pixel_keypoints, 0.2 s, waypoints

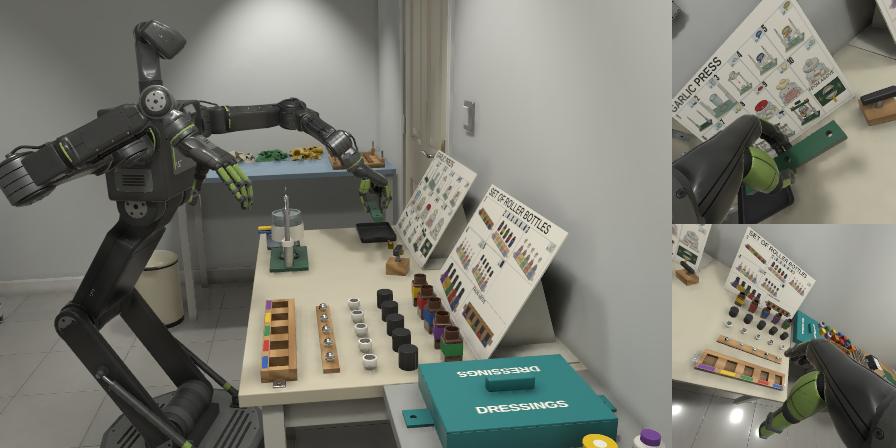R -234 -47 1225, 3 96 28, 98 3 -19, 96, tips 15 -12 123, 21 106 124, 4 106 125, -13 107 122, -28 104 102. L 117 -47 1819, 2 96 28, -100 4 -5, 23, tips 15 -27 124, 24 -65 125, 7 -65 125, -10 -42 56, -22 -42 51. Base. Camera 597, -3 -96 -28

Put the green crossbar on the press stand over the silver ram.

R379375501358462501412464501t500500500 L532400492527459494536459490t501479494i498510497m499510496r500501501l500500500 B500500500
